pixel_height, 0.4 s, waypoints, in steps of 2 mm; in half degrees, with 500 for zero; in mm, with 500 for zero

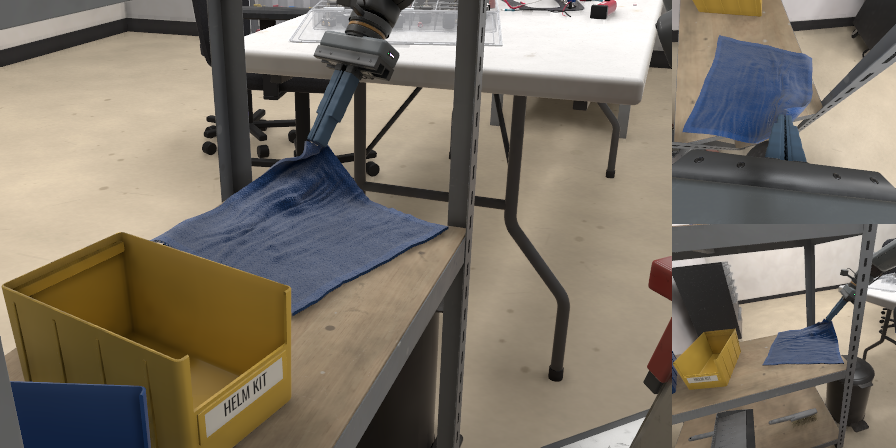R -30 369 1183, -42 80 -43, -72 -1 69, 2. Camera 1039, 0 40 92, 100 1 0

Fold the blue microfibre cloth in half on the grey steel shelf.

R344130344500464502498
